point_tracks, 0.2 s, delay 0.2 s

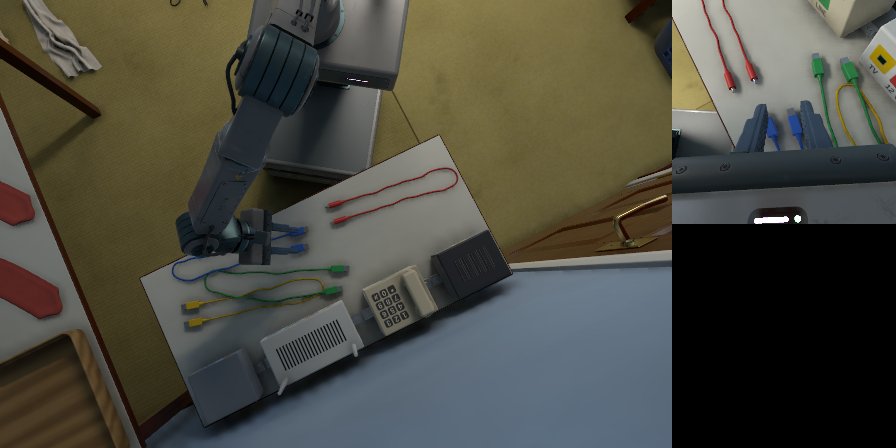R -96 35 996, 69 9 72, -2 99 -11, 34. Camera 1938, 0 -12 -99
0: (244.5, 235.6, 0.910)
1: (291.0, 227.0, 0.999)
2: (290.4, 251.9, 0.993)

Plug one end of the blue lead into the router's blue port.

0: (240.2, 250.6, 0.942)
1: (285.0, 233.6, 1.027)
2: (289.2, 257.4, 1.021)
